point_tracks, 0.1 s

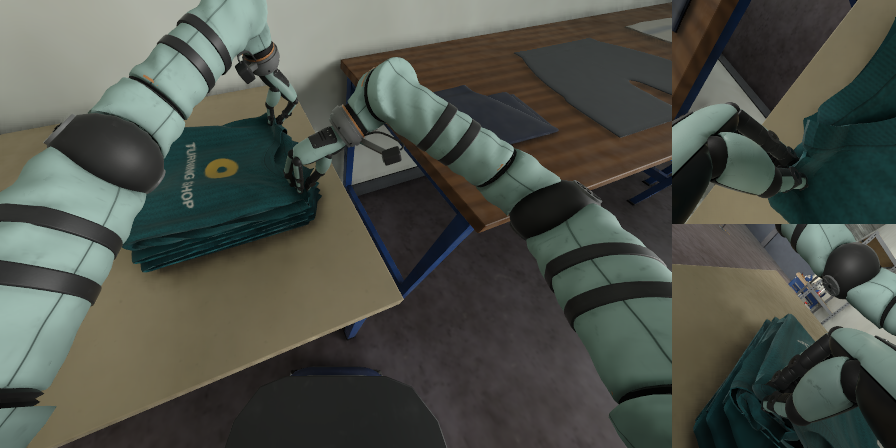R -63 -68 411, -32 59 74, -88 10 -47, 0, tips 12 31 105, 18 42 105, 3 43 106. L -139 -237 518, -45 50 74, -82 9 -56, 0, tips 12 -30 106, 18 -42 105, 3 -42 106. Base. Head 0 40. Camera 406, 0 -53 -85
0: (318.2, 126.1, 0.322)
1: (305.8, 185.6, 0.415)
2: (295.4, 185.9, 0.406)
3: (0.012, 0.031, 0.105)
4: (0.018, 0.042, 0.105)
5: (0.003, 0.043, 0.106)
10: (290.2, 67.9, 0.429)
11: (270.4, 119.8, 0.512)
12: (278.9, 121.2, 0.524)
13: (0.012, -0.030, 0.106)
14: (0.018, -0.042, 0.105)
15: (0.003, -0.042, 0.106)
base: (0.000, 0.000, 0.000)
head: (0.000, 0.698)

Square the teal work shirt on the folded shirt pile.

0: (316.3, 127.2, 0.323)
1: (306.0, 186.2, 0.417)
2: (295.7, 186.7, 0.408)
3: (0.017, 0.067, 0.084)
4: (0.015, 0.018, 0.091)
5: (0.005, 0.028, 0.097)
10: (288.9, 68.3, 0.430)
11: (270.5, 120.6, 0.515)
12: (278.9, 121.8, 0.526)
13: (0.018, -0.070, 0.083)
14: (0.015, -0.018, 0.092)
15: (0.005, -0.028, 0.098)
